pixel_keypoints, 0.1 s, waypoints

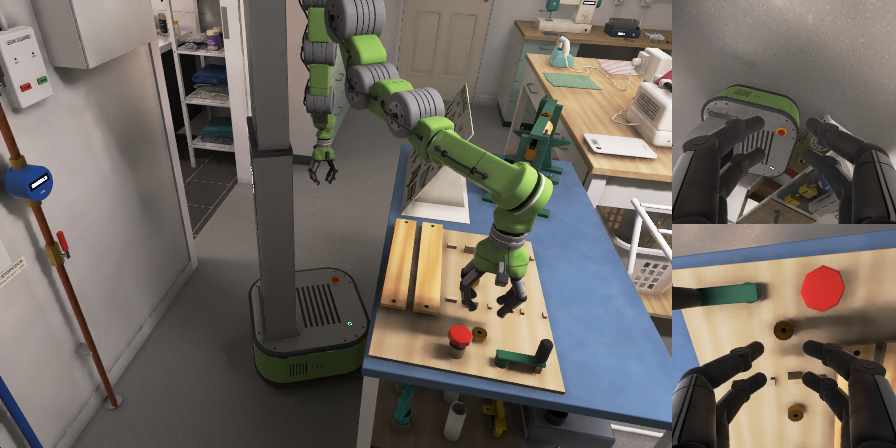R 295 152 900, -4 82 57, -96 -18 20, 38, tips 18 -27 146, 18 27 146, -18 27 146, -18 -27 147. L -58 -190 1993, -4 92 38, 91 -12 40, 40, tips 18 28 147, 18 -27 147, -18 -27 147, -18 27 147. Base. Camera 1574, 3 -82 -56

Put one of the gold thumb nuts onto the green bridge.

R660569527661642525629632526i500500500m500500500r500500499 L487393500491432499480434501t500500500i500500500m500500500r500500500 B500501500
